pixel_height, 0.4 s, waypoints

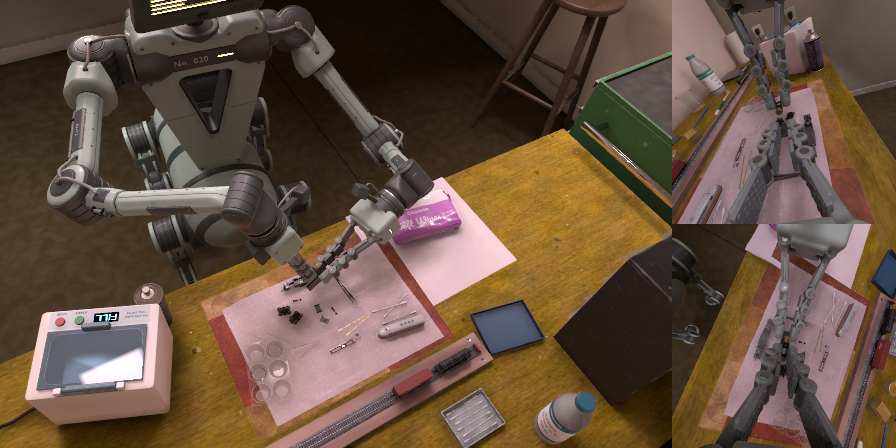R 1 819 488, 37 92 9, 62 -18 -76, 8. L 40 853 512, -68 38 -63, -62 17 77, 10. Camera 916, 6 81 59, 100 -7 0

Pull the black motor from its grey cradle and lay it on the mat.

R302268104500500500492 L325271057500500500490
